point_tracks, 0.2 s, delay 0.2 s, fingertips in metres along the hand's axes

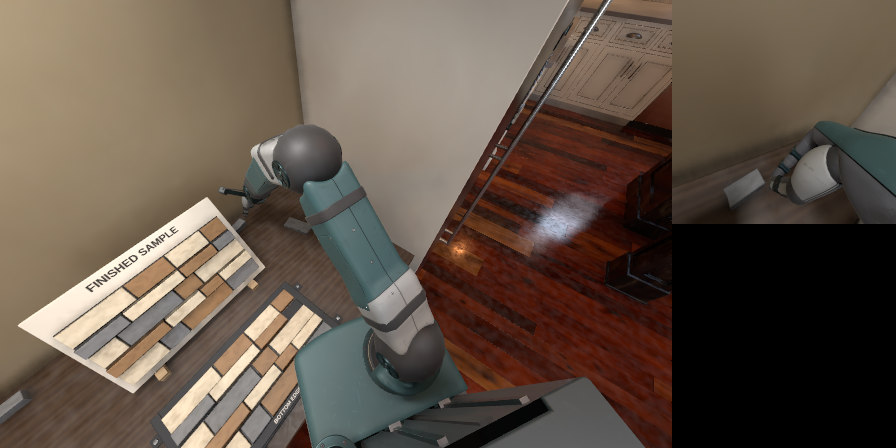R -315 -42 878, -42 69 59, -4 -66 75, 0, tips 15 40 124, 18 52 125, 6 44 68. Base. Camera 1573, 0 -60 -80
0: (253.0, 184.2, 0.807)
1: (244.4, 212.8, 0.870)
2: (245.7, 209.2, 0.885)
3 thumb: (0.015, 0.040, 0.124)
4 index: (0.018, 0.052, 0.125)
5 middle: (0.006, 0.044, 0.068)
base: (0.000, 0.000, 0.000)

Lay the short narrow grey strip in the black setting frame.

0: (244.1, 185.9, 0.833)
1: (232.4, 214.3, 0.882)
2: (235.3, 211.9, 0.900)
3 thumb: (0.015, 0.043, 0.122)
4 index: (0.018, 0.049, 0.124)
